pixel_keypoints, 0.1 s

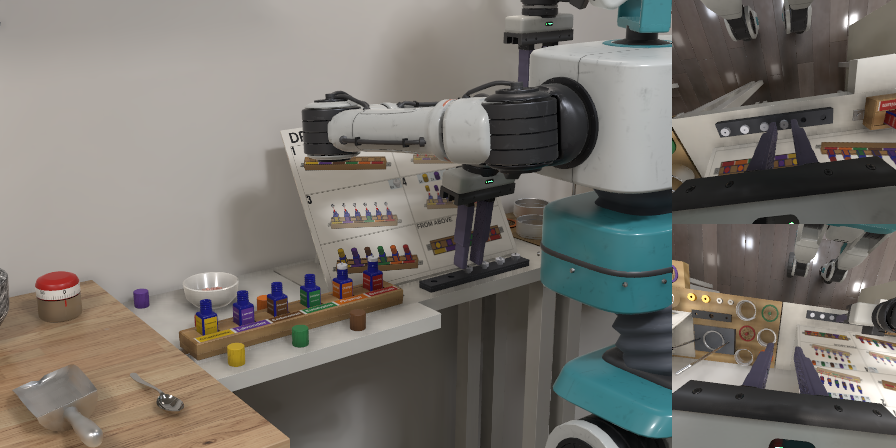R 368 -216 1703, 2 96 29, -84 17 -52, 38. L 231 59 1606, -6 91 40, -83 18 -54, 26. Base. Camera 554, -2 -96 -29

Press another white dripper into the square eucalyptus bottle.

R700226500 L639460501 B500500500
